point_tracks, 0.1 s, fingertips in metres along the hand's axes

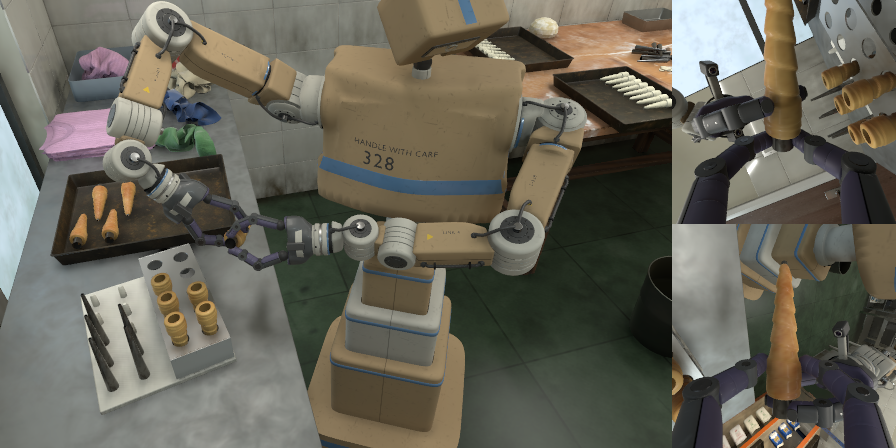R -195 20 983, 69 54 49, 71 -64 -29, 25, tips 0 -21 145, 0 21 146. L -189 35 949, -100 4 4, 5 95 30, 14, tips 0 15 145, 0 -16 146. Base. Camera 863, 0 -77 -63
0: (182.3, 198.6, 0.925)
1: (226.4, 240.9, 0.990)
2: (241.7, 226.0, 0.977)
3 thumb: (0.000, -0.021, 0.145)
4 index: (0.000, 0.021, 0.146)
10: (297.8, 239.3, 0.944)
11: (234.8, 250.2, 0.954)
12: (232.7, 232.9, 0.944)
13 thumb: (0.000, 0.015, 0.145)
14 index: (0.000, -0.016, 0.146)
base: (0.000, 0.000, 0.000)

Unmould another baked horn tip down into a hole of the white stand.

0: (183.5, 197.7, 0.931)
1: (229.6, 237.4, 0.995)
2: (239.9, 227.3, 0.986)
3 thumb: (0.000, -0.016, 0.144)
4 index: (0.000, 0.013, 0.143)
10: (297.1, 241.2, 0.934)
11: (233.0, 248.6, 0.942)
12: (231.8, 238.4, 0.936)
13 thumb: (0.000, 0.002, 0.139)
14 index: (0.000, 0.004, 0.137)
